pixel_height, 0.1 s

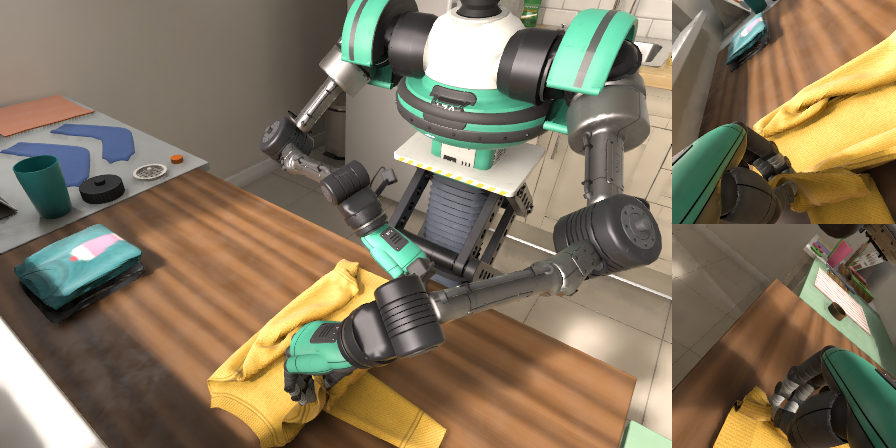R 121 529 540, 9 99 -7, 77 -11 -63, 0, tips 16 44 122, 23 57 126, 5 53 124, -12 49 122, -28 51 110. L -14 509 356, 0 100 0, 88 0 -48, 0, tips 16 -45 122, 21 -60 126, 3 -56 124, -12 -52 122, -28 -54 109. Base. Camera 563, 0 58 82, 100 0 0

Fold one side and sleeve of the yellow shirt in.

R402293033498500497500t503523488i497481492m500494497r500501500l500501500 L319378052500496500500t503479489i499519493m501506497r500500500l500500500 B500500500
